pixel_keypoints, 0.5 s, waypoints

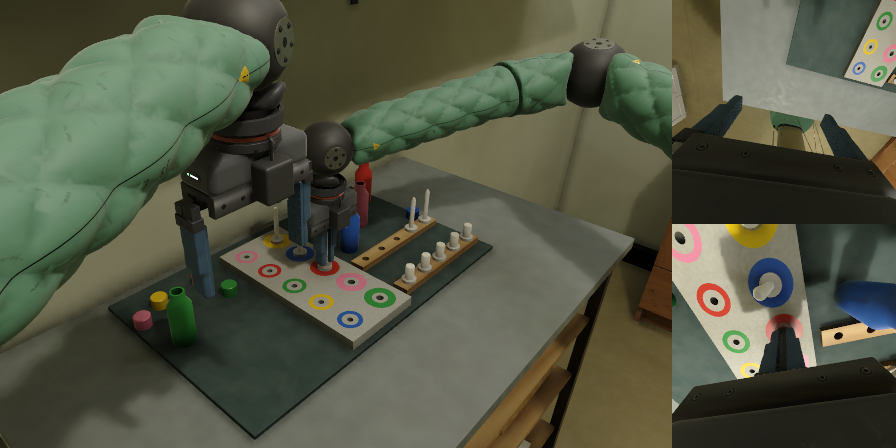R -20 57 992, -2 86 52, 69 -36 63, 8. L -81 31 544, -1 86 51, 67 -38 64, 110. Base. Camera 610, 1 -86 -51

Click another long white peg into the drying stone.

R489464506484555508492549503 L408376502463508502362590502 B500500500
